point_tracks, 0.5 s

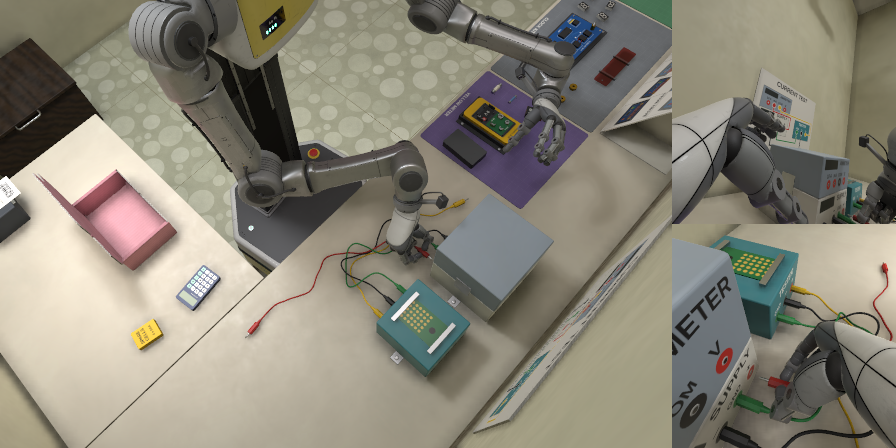R 208 68 1280, 55 43 72, -64 77 3, 0, tips 18 39 122, 19 61 123, 7 49 67, -11 47 59. L 429 -171 1223, -61 79 2, -33 -28 90, 104, tips 9 10 133, 25 -112 135, 6 -113 135, -11 -113 131. Camera 1234, -7 -42 -91
0: (398.2, 230.5, 1.193)
1: (423.9, 248.0, 1.279)
2: (418.5, 254.4, 1.280)
3: (0.018, 0.039, 0.122)
4: (0.019, 0.061, 0.123)
5: (0.007, 0.049, 0.067)
6: (-0.011, 0.047, 0.059)
10: (553.9, 107.4, 1.221)
11: (504.8, 144.6, 1.279)
12: (539.8, 153.1, 1.167)
13: (0.009, 0.010, 0.133)
14: (0.025, -0.112, 0.135)
15: (0.006, -0.113, 0.135)
16: (-0.011, -0.113, 0.131)

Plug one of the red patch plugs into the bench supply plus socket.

0: (403.1, 233.8, 1.189)
1: (427.9, 252.3, 1.275)
2: (422.1, 258.3, 1.276)
3: (0.019, 0.050, 0.118)
4: (0.021, 0.051, 0.118)
5: (0.007, 0.048, 0.067)
10: (554.0, 107.3, 1.220)
11: (504.8, 144.6, 1.279)
12: (539.8, 153.2, 1.167)
15: (0.007, -0.113, 0.135)
